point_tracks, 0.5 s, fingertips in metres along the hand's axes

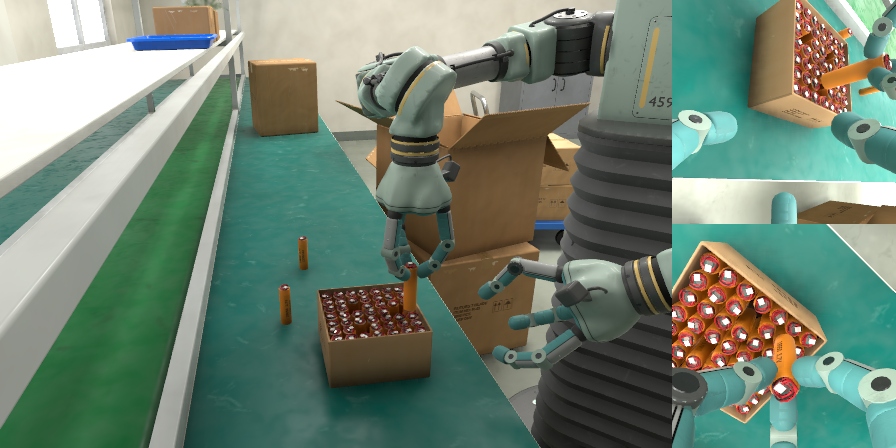R 101 59 696, 2 93 37, 30 35 -89, 12, tips 0 -13 145, 12 7 145, -13 7 145. L 210 121 639, -72 34 61, -47 -88 -6, 67, tips 0 42 146, 36 -21 147, -36 -21 147. Camera 1223, -2 -93 -37
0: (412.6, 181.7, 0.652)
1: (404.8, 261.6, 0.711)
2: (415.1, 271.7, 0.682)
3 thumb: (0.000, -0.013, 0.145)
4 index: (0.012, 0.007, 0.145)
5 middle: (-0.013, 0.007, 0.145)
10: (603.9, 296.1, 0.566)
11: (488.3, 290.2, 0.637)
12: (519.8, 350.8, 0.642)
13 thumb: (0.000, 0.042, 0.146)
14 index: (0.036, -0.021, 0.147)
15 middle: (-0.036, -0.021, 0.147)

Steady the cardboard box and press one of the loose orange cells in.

0: (363.8, 178.1, 0.687)
1: (360.8, 256.3, 0.741)
2: (366.8, 261.8, 0.723)
3 thumb: (0.000, -0.002, 0.139)
4 index: (-0.003, -0.002, 0.135)
5 middle: (0.003, -0.002, 0.135)
10: (519.0, 310.3, 0.622)
11: (424.0, 308.8, 0.693)
12: (448.1, 354.1, 0.697)
13 thumb: (0.000, 0.034, 0.146)
14 index: (0.028, -0.016, 0.147)
15 middle: (-0.028, -0.016, 0.147)
